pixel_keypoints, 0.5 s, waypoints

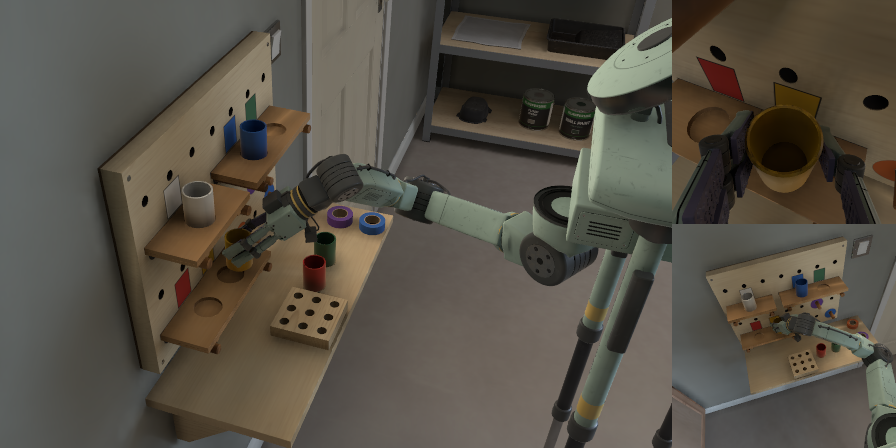R -191 41 1388, -81 51 30, -9 -60 79, 50. Base. Camera 1100, 2 -80 -60

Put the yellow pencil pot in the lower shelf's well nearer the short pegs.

R440488496391549498392518495
